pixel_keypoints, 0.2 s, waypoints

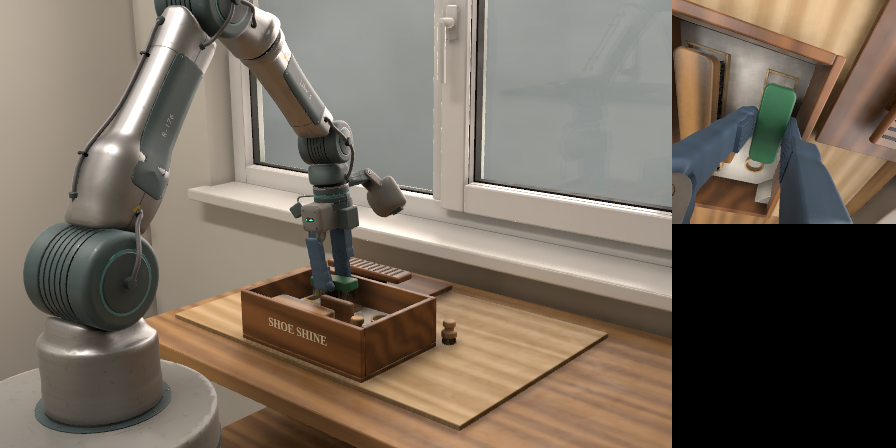R 10 101 1508, 11 97 20, 69 -22 69, 32. Base. Camera 578, -2 -97 -26

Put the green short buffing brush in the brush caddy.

R496493502500592510507588495 B500500500
